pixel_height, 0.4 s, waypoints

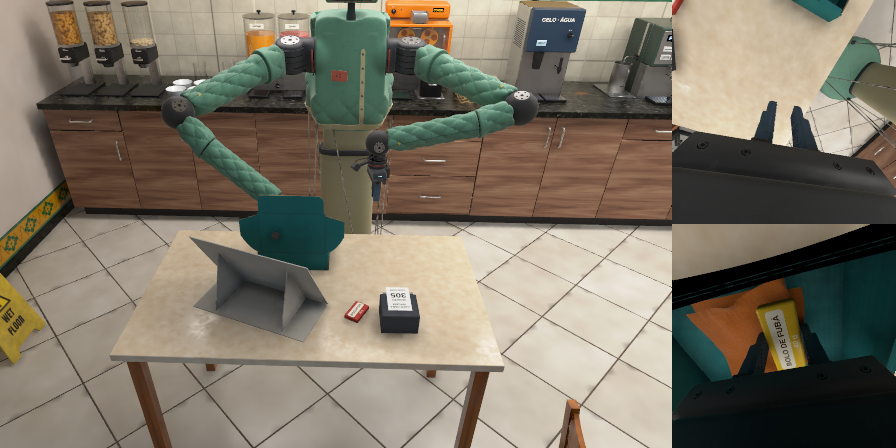R -191 1110 1539, -1 100 0, -100 -1 4, 44. L 150 872 1570, 0 100 0, -14 0 99, 22. Base. Camera 1136, 0 54 84, 100 -1 0

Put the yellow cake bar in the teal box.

R285253019500500500496 L374195264 B500500500
